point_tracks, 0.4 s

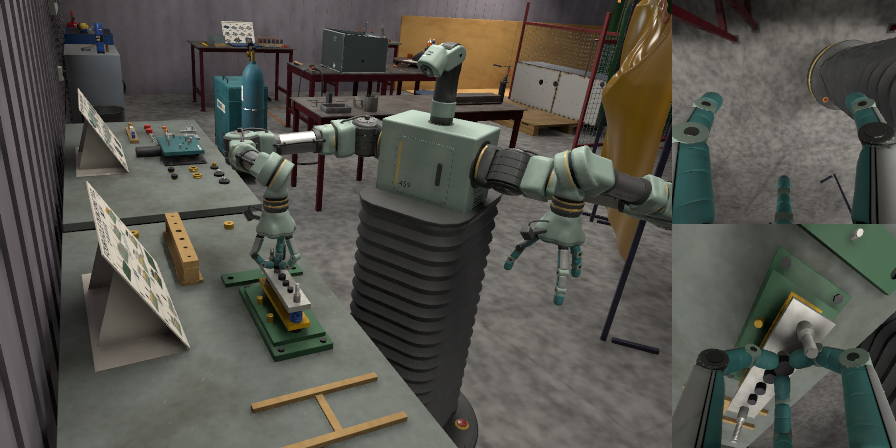R -143 105 1288, -2 94 35, 91 -13 40, 17, tips 0 -15 132, 14 7 132, -17 8 130. L 441 111 1104, -7 91 41, -81 -29 50, 142, tips 0 82 147, 71 -41 147, -71 -41 147. Base. Camera 753, 7 -91 -41
0: (275.0, 219.8, 1.245)
1: (268.7, 267.4, 1.280)
2: (283.2, 264.9, 1.295)
3: (0.000, -0.015, 0.132)
4: (0.014, 0.007, 0.132)
5: (-0.017, 0.008, 0.130)
10: (560.6, 224.2, 1.055)
11: (508.4, 263.6, 1.145)
12: (587.4, 290.3, 1.063)
13: (0.000, 0.082, 0.147)
14: (0.071, -0.041, 0.147)
15: (-0.071, -0.041, 0.147)
base: (0.000, 0.000, 0.000)

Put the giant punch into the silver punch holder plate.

0: (274.7, 222.0, 1.248)
1: (271.3, 268.9, 1.286)
2: (280.0, 267.4, 1.294)
3: (0.000, -0.011, 0.129)
4: (0.009, 0.004, 0.128)
5: (-0.011, 0.005, 0.127)
10: (560.6, 224.1, 1.055)
11: (508.4, 263.6, 1.145)
12: (587.4, 290.2, 1.063)
